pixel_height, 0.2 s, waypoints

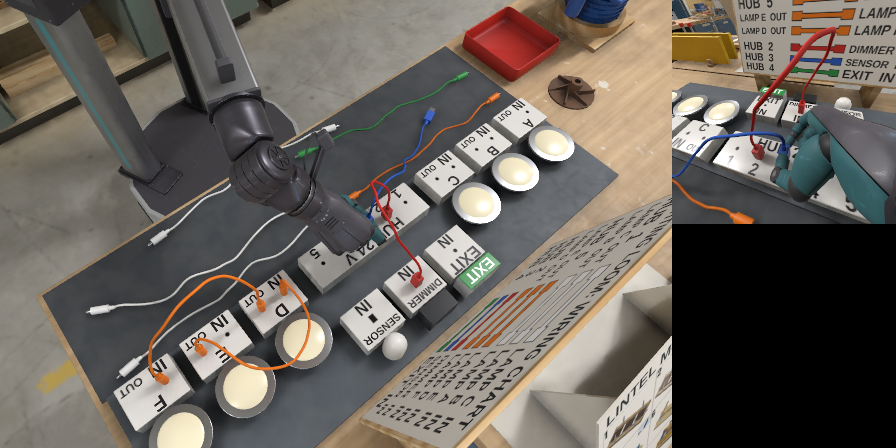R 64 695 396, 40 78 48, 63 14 -76, 0, tips 18 35 104, 19 60 103, 7 32 70, -7 29 65, -17 29 62. Base. Camera 769, 1 87 49, 100 -1 0

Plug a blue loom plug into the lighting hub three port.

R368220072501500499500t502516489i504484490m500500500r499500497l502501502
